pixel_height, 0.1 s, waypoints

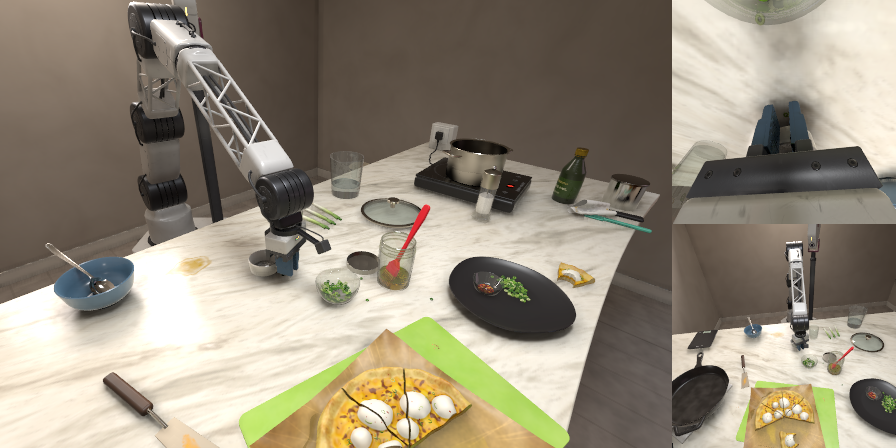R -99 477 642, 0 100 0, -38 0 -93, 16. Camera 508, 1 49 87, 100 -3 0

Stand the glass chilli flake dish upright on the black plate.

R285271014500500500500
